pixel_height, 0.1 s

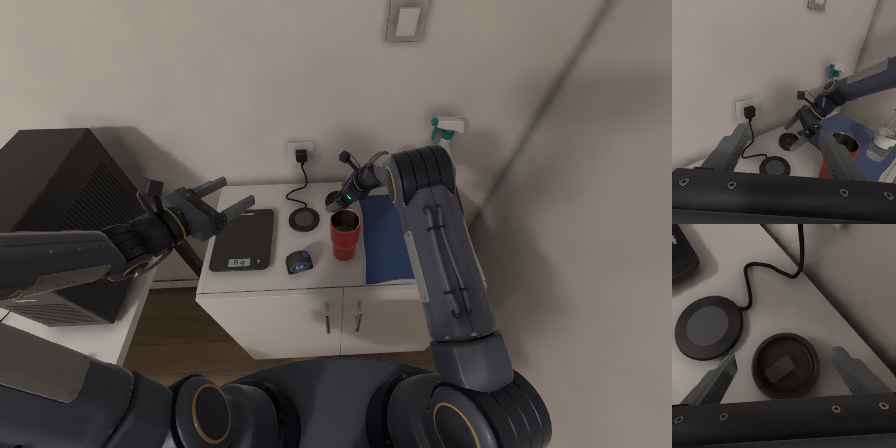R 6 703 632, -53 80 27, 45 0 89, 106. L -212 449 416, 60 21 78, 79 -1 -61, 78. Camera 746, 0 80 60, 100 0 0

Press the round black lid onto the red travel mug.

R336199027500500500500 L233191297
